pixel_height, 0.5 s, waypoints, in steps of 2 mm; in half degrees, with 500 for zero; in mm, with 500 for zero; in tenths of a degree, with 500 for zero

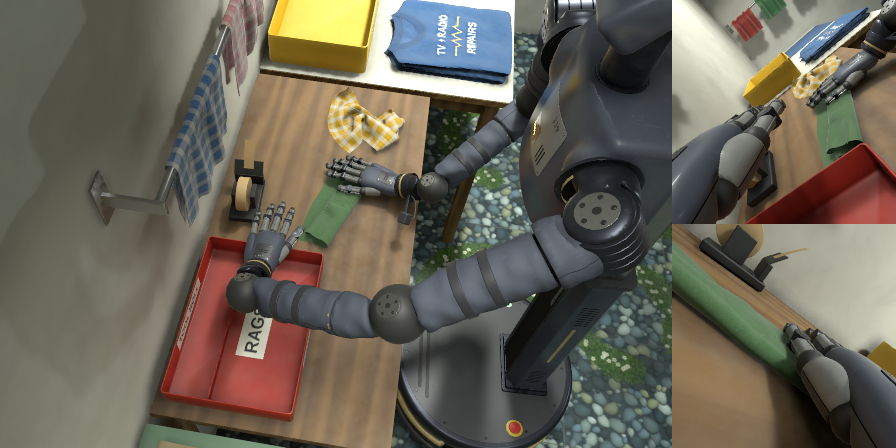R 98 1363 971, -41 89 19, -81 -45 38, 29, tips 55 104 74, 27 143 97, 4 153 102, -17 145 98, -40 123 85. L -84 1217 706, 6 93 37, -18 37 -91, 30, tips 56 -104 74, 27 -144 97, 4 -153 102, -17 -144 98, -40 -123 85. Base. Camera 2099, 3 84 54, 100 -3 0

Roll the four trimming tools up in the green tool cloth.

R351194367500500500501t501500501i500500500m500500500r500500500l500500500 L277254441500500500501t501500500i500500500m500500500r500500500l500500500
